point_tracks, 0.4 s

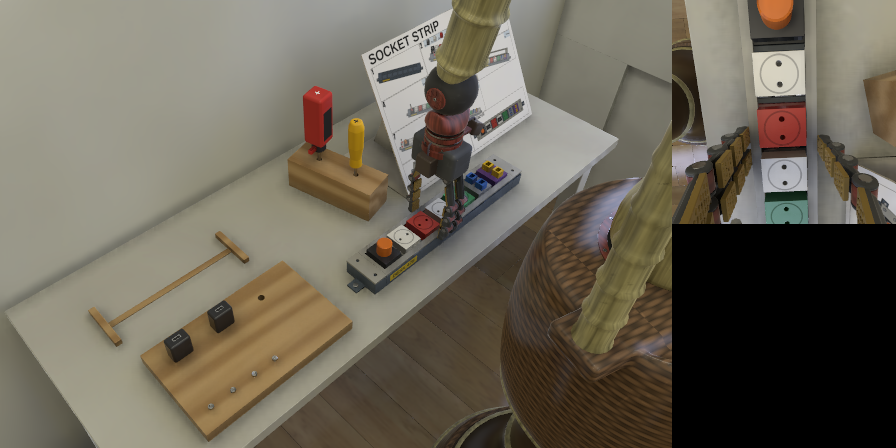R 177 -18 1174, 0 69 72, -68 -53 50, 71. Base. Camera 879, 0 -69 -72
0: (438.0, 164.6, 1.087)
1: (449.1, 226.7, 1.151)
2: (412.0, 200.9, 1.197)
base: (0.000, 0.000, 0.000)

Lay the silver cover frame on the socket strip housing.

0: (437.7, 166.1, 1.089)
1: (447.0, 226.5, 1.156)
2: (413.7, 203.3, 1.197)
